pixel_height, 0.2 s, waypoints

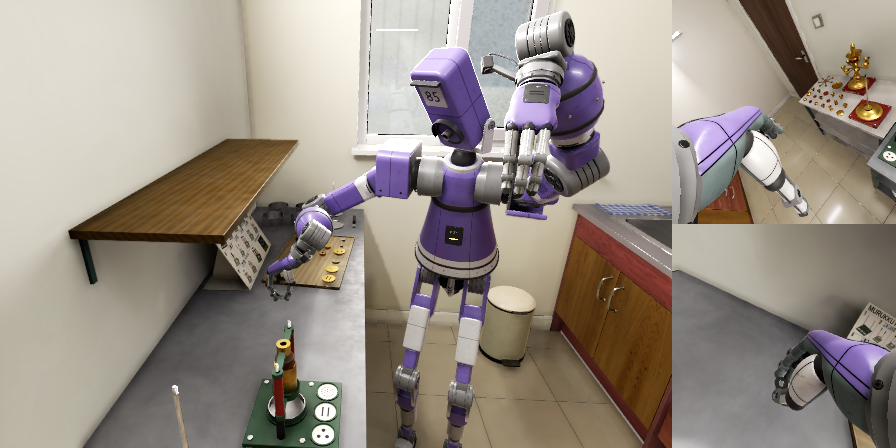R -161 646 1013, 0 100 -9, -96 2 26, 16, tips 15 29 124, 24 59 126, 7 60 125, -10 43 56. L 272 163 595, 0 100 0, 39 0 92, 96, tips 15 12 123, 21 -106 124, 4 -106 125, -13 -107 122. Base. Camera 783, 0 38 93, 100 0 0

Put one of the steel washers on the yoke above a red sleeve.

R276298159499486500486t501510497i499494498m500496498r500500500 L511175620 B500500500
